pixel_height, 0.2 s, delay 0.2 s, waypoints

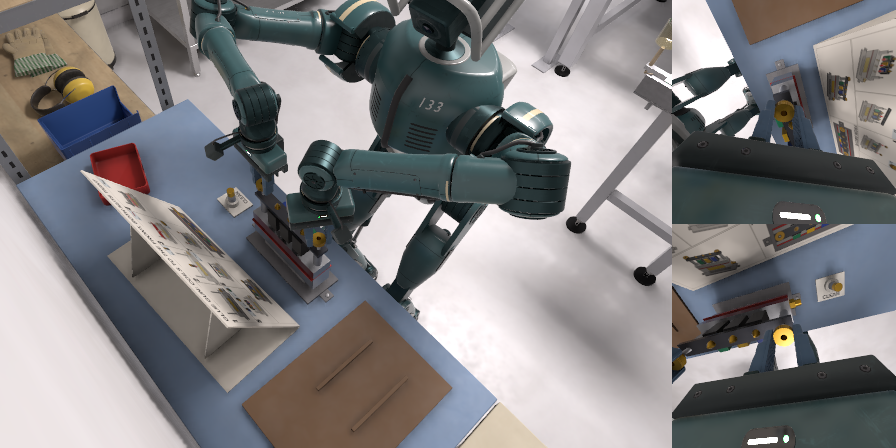R -99 788 617, 0 100 -1, -65 0 76, 25. L 16 786 490, 1 100 0, -98 1 -20, 25. Base. Camera 984, 5 83 55, 100 -6 0

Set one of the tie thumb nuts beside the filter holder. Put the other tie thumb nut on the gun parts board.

R250167200500501500495 L328238217500535500495 B500500500
